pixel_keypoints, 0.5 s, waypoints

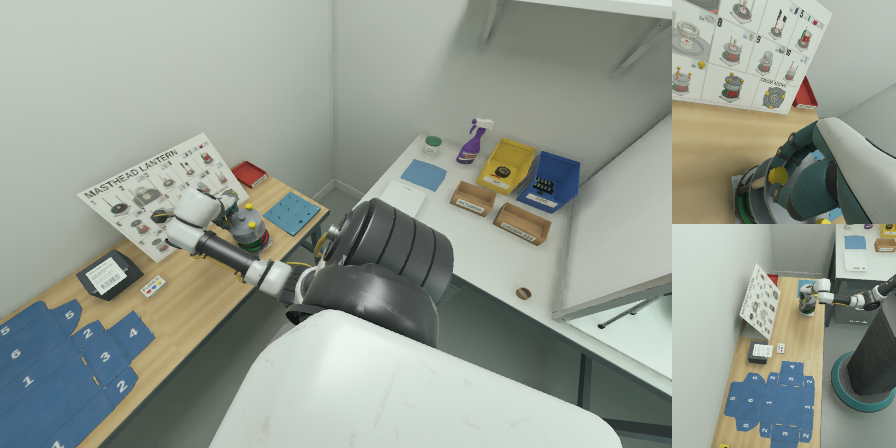R -353 -3 722, 0 59 81, -26 -78 57, 12, tips 13 33 124, 24 60 125, 6 59 124, -10 43 56, -22 42 51. Base. Head -69 54. Camera 1553, 0 -59 -81

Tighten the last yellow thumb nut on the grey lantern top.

R373459500390506494390488506t500491500i501509500m499509500r500499502l500499501 B500500500 E500500
